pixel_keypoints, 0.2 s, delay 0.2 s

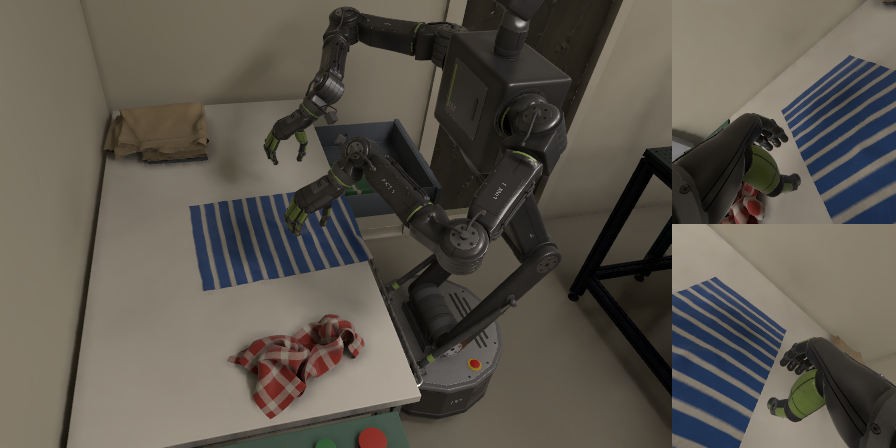R -133 -180 1418, -10 75 66, -96 12 -27, 52, tips 15 13 124, 21 80 125, 4 81 125, -13 81 122, -28 83 110. L -65 -2 1223, -10 76 65, 96 -10 27, 51, tips 15 -13 125, 21 -80 125, 4 -80 125, -13 -81 122, -28 -82 110. Base. Camera 1759, 6 -75 -66

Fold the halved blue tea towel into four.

R444355508457409508429413507t500500500i500500500m500500500r500500500l500500500 L468450509481507510449511509t500500500i500500500m500499500r500499500l500500500 B500500500
